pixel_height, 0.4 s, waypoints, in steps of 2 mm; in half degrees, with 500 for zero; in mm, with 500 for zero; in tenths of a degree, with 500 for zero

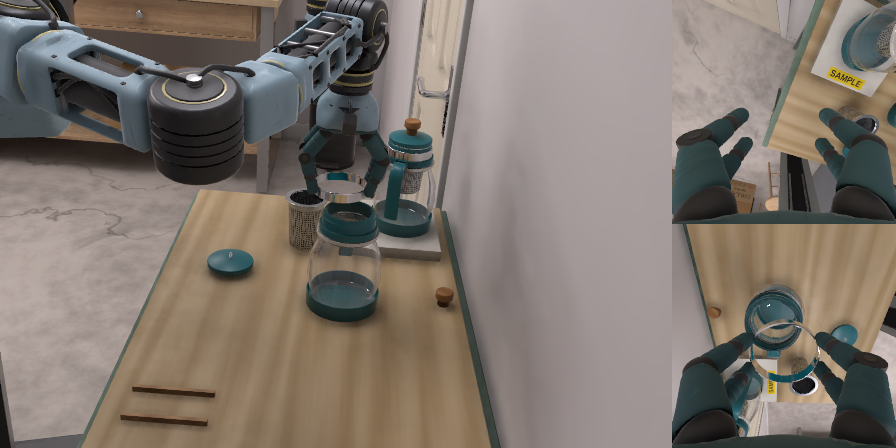R 40 425 960, 0 100 0, -100 0 -1, 62, tips 19 -38 131, 19 40 131, -19 41 131, -19 -40 131. L -1 401 1309, 0 100 0, 32 0 -95, 72, tips 19 44 131, 19 -44 131, -19 -44 131, -19 44 131. Base. Camera 1474, 3 46 89, 100 -7 0

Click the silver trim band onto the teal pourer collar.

R351191522499501500485t499510499i500482498m500483498r500515498 L318087537500500500499i500500500m500500500r500500500 B500500500
